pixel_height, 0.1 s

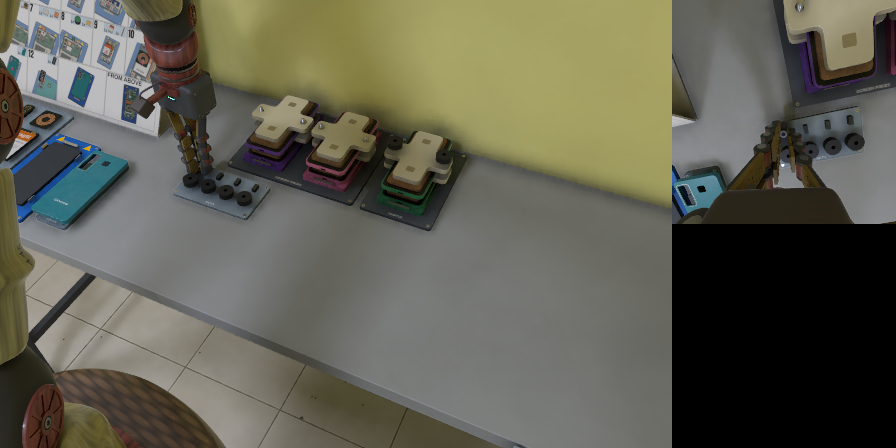R -252 715 816, 0 100 0, 82 0 -58, 9. Base. Camera 744, -2 73 68, 100 2 0

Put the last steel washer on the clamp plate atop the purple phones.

R200157039500500500499 B500500500
